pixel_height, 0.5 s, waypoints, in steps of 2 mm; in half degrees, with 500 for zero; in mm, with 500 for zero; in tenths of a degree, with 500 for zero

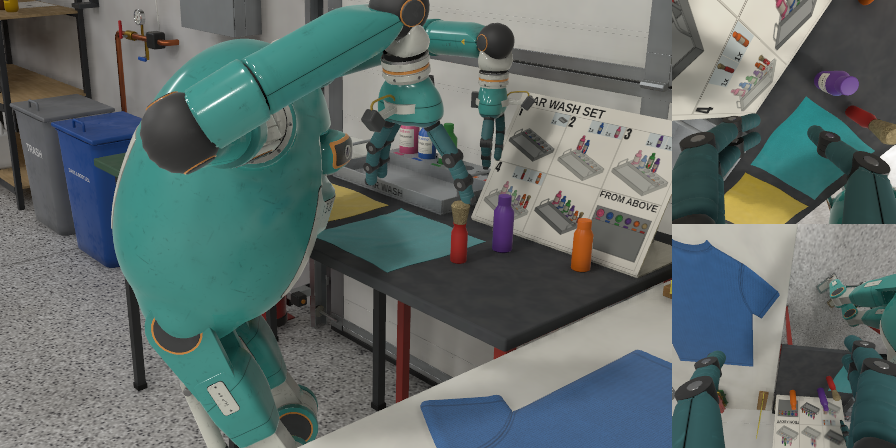R 108 353 1136, 14 98 16, -75 0 66, 126, tips 0 -75 146, 12 74 147, -12 74 147. L 311 501 1778, 0 100 0, -32 0 -95, 51, tips 0 35 145, 12 -34 146, -12 -34 147. Base. Camera 1468, 0 34 94, 100 1 0

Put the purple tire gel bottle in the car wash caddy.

R418180557500500500500 L505172481499492499499t500500500i500500500m500499500 B500500500
